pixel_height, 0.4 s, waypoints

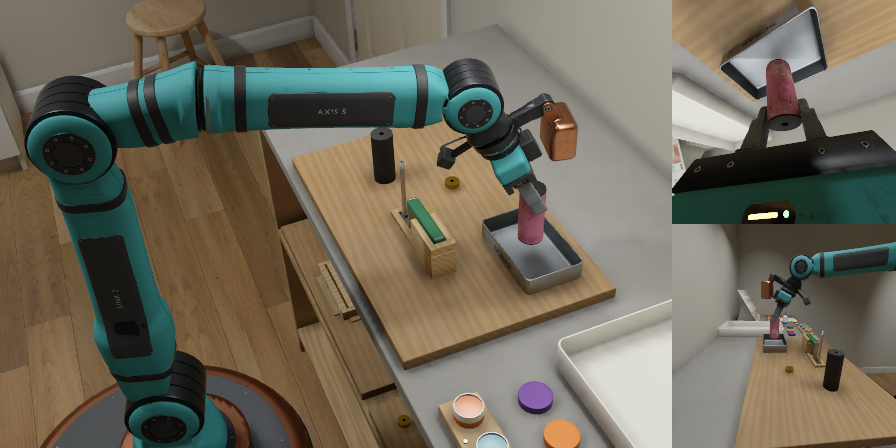R 219 887 1051, 45 89 4, -8 0 100, 39. Camera 1033, -7 65 75, 99 10 0

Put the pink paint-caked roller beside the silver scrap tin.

R532214109499500500518
